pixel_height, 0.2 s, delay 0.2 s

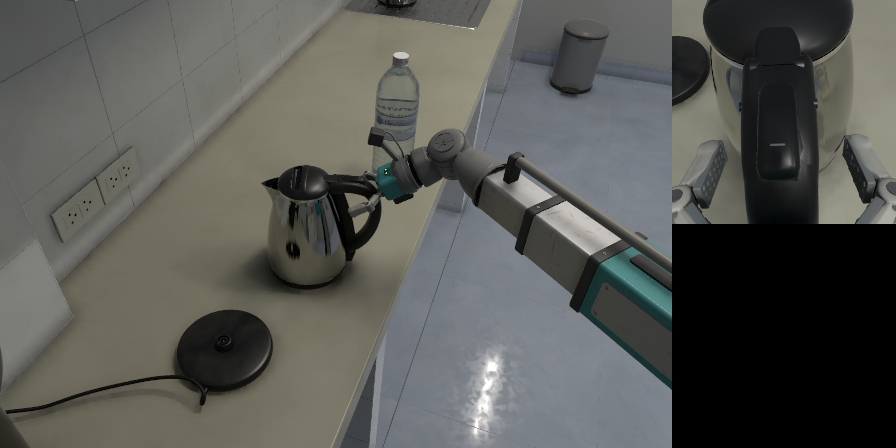R 27 636 799, -87 50 1, 2 1 100, 70. Camera 797, 0 66 75, 100 0 0

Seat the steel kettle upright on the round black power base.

R342198161501501500456
